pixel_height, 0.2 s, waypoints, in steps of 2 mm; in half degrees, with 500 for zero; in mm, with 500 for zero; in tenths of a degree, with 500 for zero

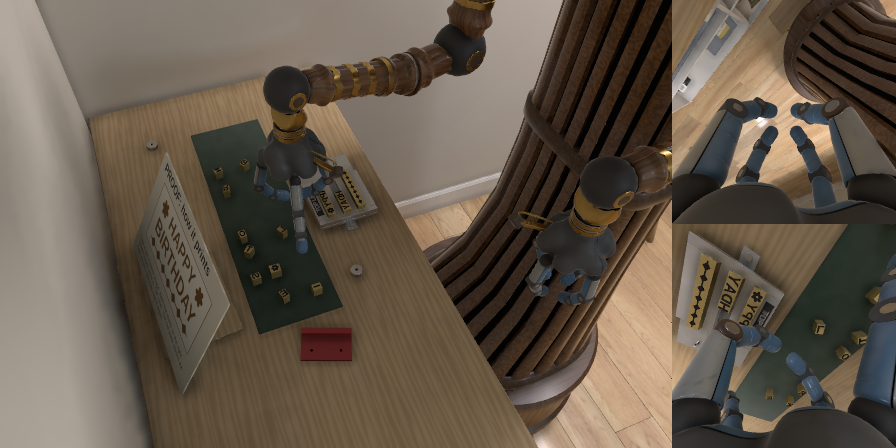R -83 961 844, 0 100 0, -99 0 -15, 18, tips 0 -19 163, 146 0 157, 0 19 163, -140 0 163. L 421 970 636, 0 100 0, -42 0 91, 34, tips 0 27 179, 27 0 179, 0 -27 178, -27 0 179. Base. Camera 1844, 0 78 63, 100 0 0

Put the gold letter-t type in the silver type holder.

R271214441500522500501t500500500i499500501m500500500r496500497 L554283437500500500501t500500500i500500500m500499500r500500499 B500500500
